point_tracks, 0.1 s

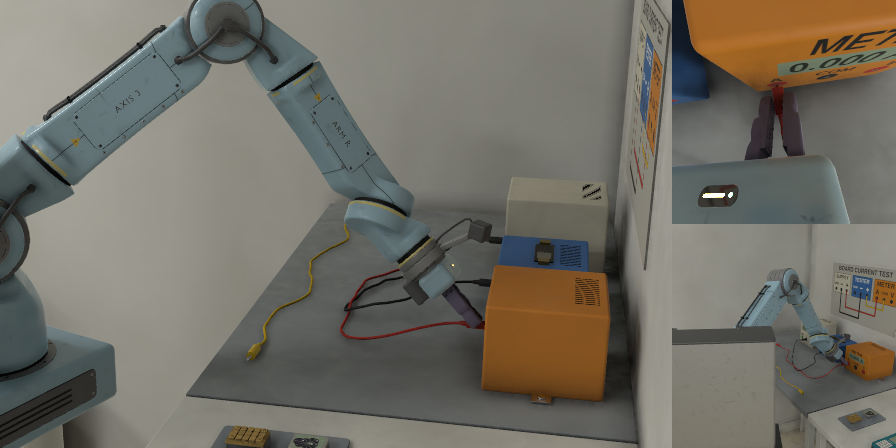R 185 127 1506, 65 76 -4, -19 11 -97, 10. Base. Camera 1417, 1 -95 -30
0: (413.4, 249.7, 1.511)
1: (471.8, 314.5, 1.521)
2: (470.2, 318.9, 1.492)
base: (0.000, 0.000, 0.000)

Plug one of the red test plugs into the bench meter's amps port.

0: (421.5, 251.3, 1.508)
1: (480.4, 316.4, 1.513)
2: (479.3, 319.4, 1.493)
